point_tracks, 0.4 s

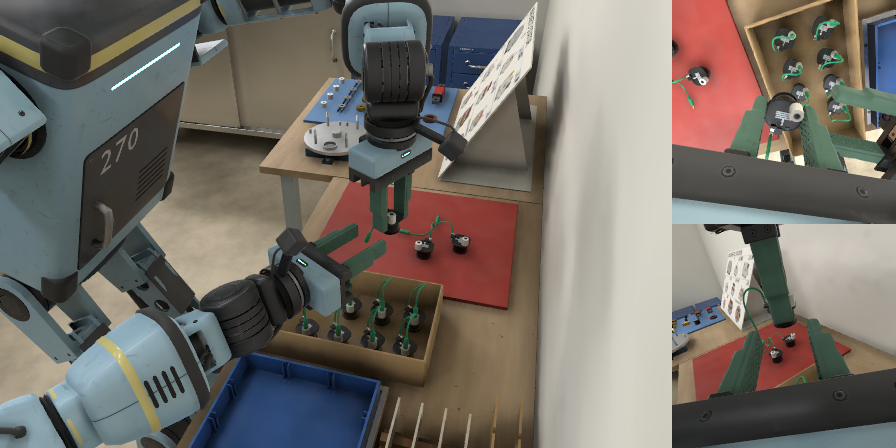R 38 23 779, 74 -42 53, 67 41 -62, 43. L 76 -12 797, 4 80 59, -73 43 -53, 32. Base. Camera 667, -4 -80 -60
0: (294.3, 281.6, 0.715)
1: (346.7, 230.4, 0.799)
2: (379.5, 250.2, 0.760)
10: (390.7, 137.5, 0.726)
11: (376.6, 222.6, 0.783)
12: (402.2, 206.6, 0.811)
base: (0.000, 0.000, 0.000)

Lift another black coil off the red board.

0: (315.5, 270.4, 0.734)
1: (364.6, 220.9, 0.816)
2: (397.5, 239.8, 0.777)
10: (390.6, 137.4, 0.725)
11: (384.4, 217.6, 0.791)
12: (394.6, 211.2, 0.802)
